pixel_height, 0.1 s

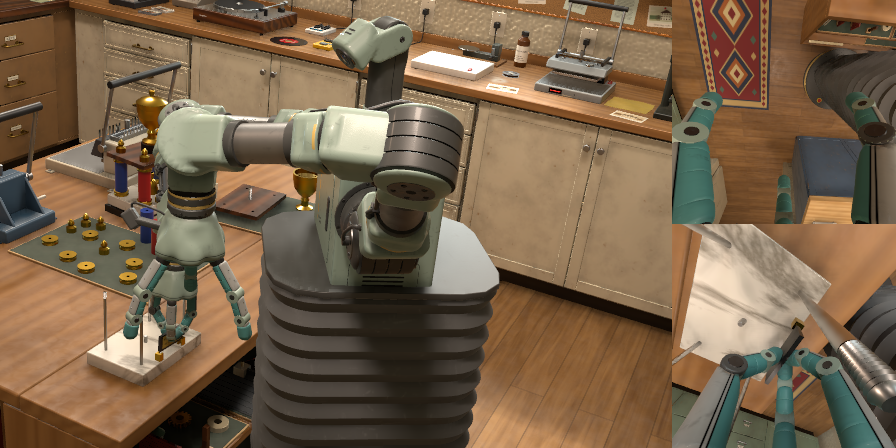R -240 946 1496, -2 100 -5, 90 0 -44, 0, tips 0 -10 146, 4 5 145, -5 4 146. L -139 604 1008, 0 100 0, -12 0 99, 142, tips 0 82 147, 71 -41 147, -71 -41 147. Base. Camera 1019, 4 41 91, 100 -9 0

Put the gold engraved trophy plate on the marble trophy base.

R171334069507500496540t500531479i468479468m532480466 L188312415500500500500 B500500500
